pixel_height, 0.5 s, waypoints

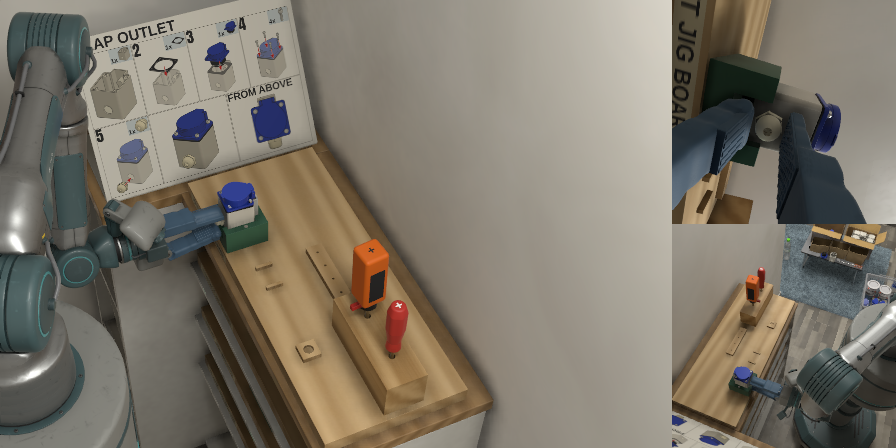R -148 1412 1301, 90 1 43, 1 -100 0, 25. Base. Camera 1503, 3 74 67, 100 -4 0

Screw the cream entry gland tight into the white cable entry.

R212213088431500468500
